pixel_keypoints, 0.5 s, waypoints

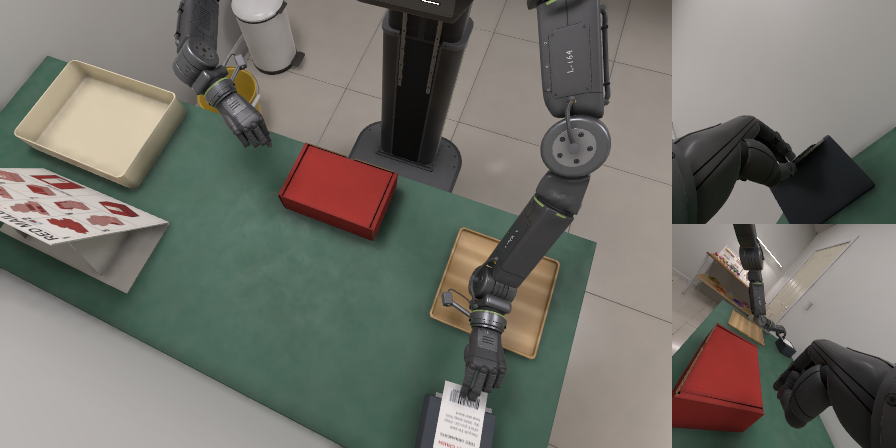R -145 -170 820, 36 60 72, 57 47 -67, 0, tips 17 37 68, 15 41 105, 5 37 62, -9 34 56, -19 33 50. L 238 304 708, -18 96 22, 23 -18 96, 0, tips 13 -33 104, 19 -44 105, 5 -46 106, -8 -34 54, -18 -33 49. Base. Camera 869, -9 -35 -93

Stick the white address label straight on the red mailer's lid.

R400308500t500500501i500500500m500500500r500500500l500500500 L647660502629742506630754499t502484493i499509496m498513493r500500495l500499495 B500500500
